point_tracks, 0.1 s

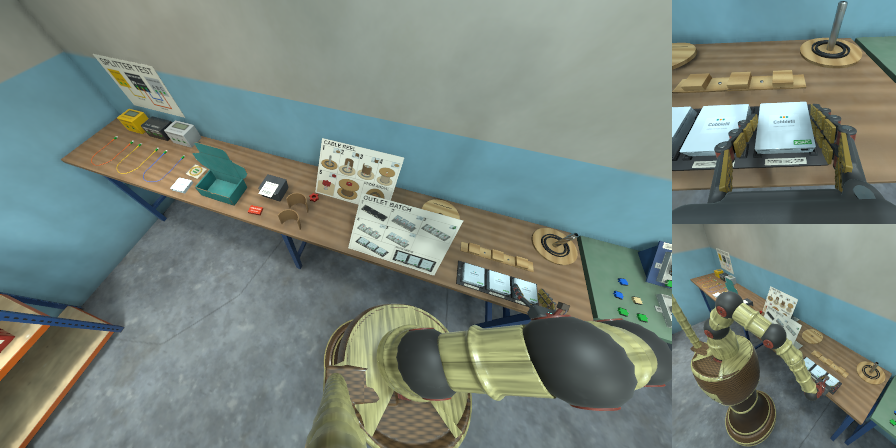R 832 290 968, 29 -41 86, 94 29 -18, 85. Base. Camera 1880, 0 -50 -86
0: (541.2, 310.9, 0.865)
1: (514.1, 286.0, 0.978)
2: (540.8, 294.3, 0.959)
base: (0.000, 0.000, 0.000)

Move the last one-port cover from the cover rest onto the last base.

0: (540.8, 310.8, 0.867)
1: (515.0, 286.3, 0.979)
2: (539.2, 293.8, 0.961)
